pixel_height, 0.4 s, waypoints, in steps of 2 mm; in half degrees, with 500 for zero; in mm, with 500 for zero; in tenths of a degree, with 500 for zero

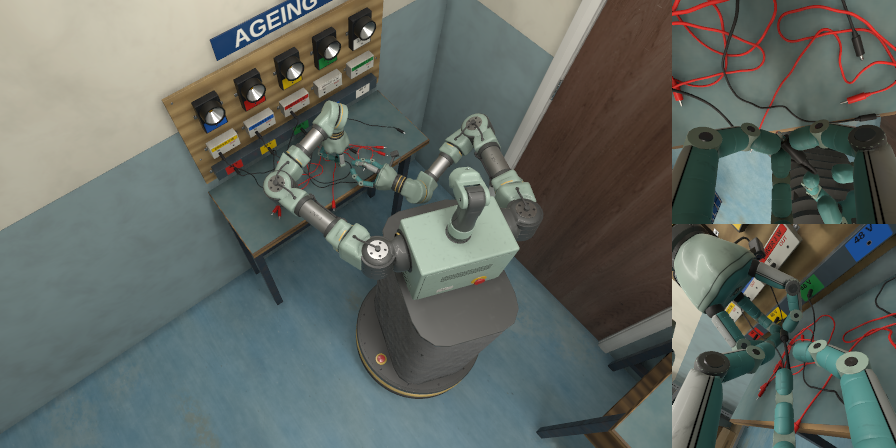R 23 1364 916, -89 0 46, 11 97 21, 22, tips 0 -19 147, 16 9 146, -16 10 146. L -46 1371 949, 0 100 0, 57 1 82, 8, tips 0 14 132, 9 -7 130, -8 -8 131. Base. Camera 2298, -3 89 45, 100 3 0

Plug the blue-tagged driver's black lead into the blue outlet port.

R355165467500500500500t500500500i500500500m500500500 L336159464500500500492t500495498i498503498m504505496 B517462491
